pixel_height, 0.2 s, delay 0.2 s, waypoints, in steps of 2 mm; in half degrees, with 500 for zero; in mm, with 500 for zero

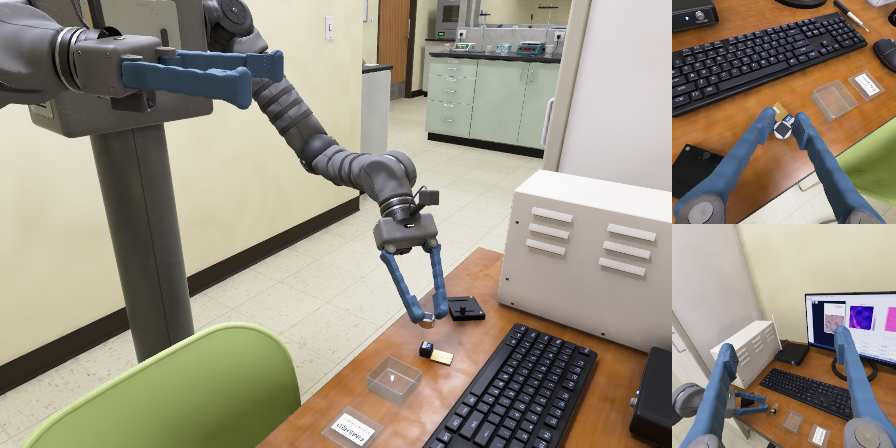R -78 55 491, 99 7 -10, -10 4 -99, 124. L 147 429 628, 21 66 -72, -96 0 -28, 24. Camera 1232, 0 40 91, 100 0 0

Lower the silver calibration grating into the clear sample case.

R257075588500500500500 L400342404500516500495
